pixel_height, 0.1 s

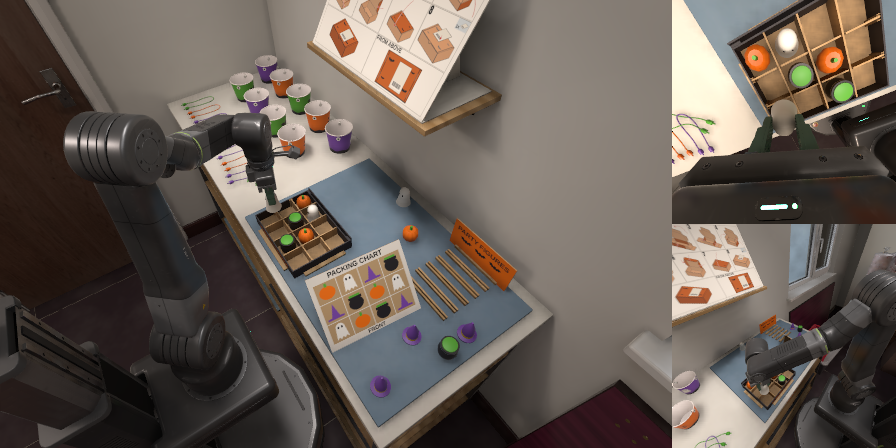R -216 749 717, 0 100 0, 22 0 -98, 31. Base. Camera 883, -3 78 63, 100 4 0

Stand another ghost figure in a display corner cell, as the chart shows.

R266198126499519501495 B500500500
